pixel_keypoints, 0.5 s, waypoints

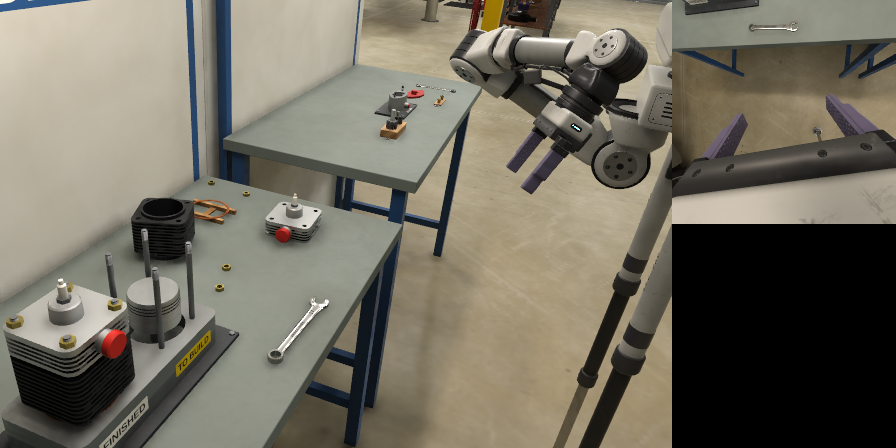R 309 -83 942, -53 77 35, 9 -36 93, 110. Base. Camera 695, 8 -87 -48

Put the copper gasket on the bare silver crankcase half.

R644399628586472650596436626 B500500500
